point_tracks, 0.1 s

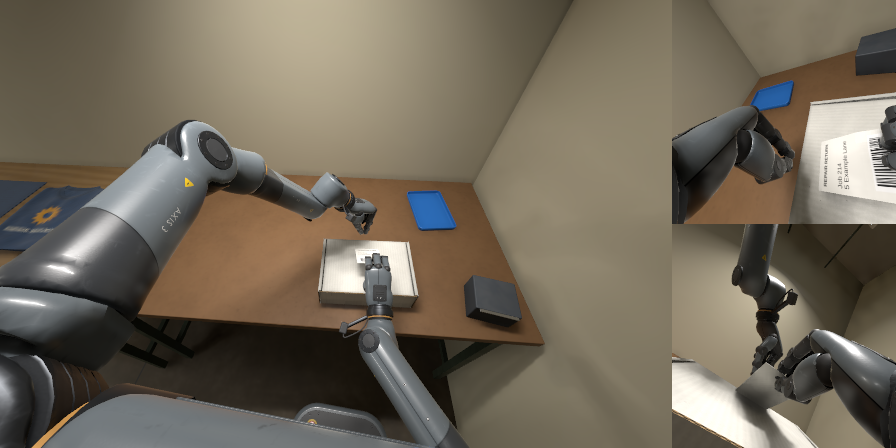R 99 111 703, 5 -38 92, 3 -93 -38, 0, tips 17 41 123, 24 53 124, 6 54 124, -13 53 120. L 92 19 794, 7 74 66, -83 42 -38, 0, tips 14 -38 122, 24 -47 124, 6 -44 69, -13 -41 62. Base. Head 9 49. Camera 746, 0 -66 -75
0: (373.4, 287.4, 0.592)
1: (369.1, 264.5, 0.707)
2: (369.7, 258.5, 0.699)
3: (0.017, 0.041, 0.123)
4: (0.024, 0.053, 0.124)
5: (0.006, 0.054, 0.124)
6: (-0.013, 0.053, 0.120)
10: (363.5, 199.0, 0.714)
11: (360.8, 230.0, 0.790)
12: (365.6, 227.4, 0.798)
13: (0.014, -0.038, 0.122)
14: (0.024, -0.047, 0.124)
15: (0.006, -0.044, 0.069)
16: (-0.013, -0.041, 0.062)
base: (0.000, 0.000, 0.000)
head: (0.151, 0.852)

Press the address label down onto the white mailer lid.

0: (373.5, 288.4, 0.592)
1: (369.1, 265.5, 0.707)
2: (369.6, 259.5, 0.700)
3: (0.019, 0.052, 0.119)
4: (0.023, 0.045, 0.120)
5: (0.006, 0.049, 0.122)
10: (364.1, 200.3, 0.711)
11: (361.2, 231.4, 0.787)
12: (366.1, 228.8, 0.794)
13: (0.015, -0.040, 0.122)
14: (0.024, -0.049, 0.124)
16: (-0.013, -0.041, 0.061)
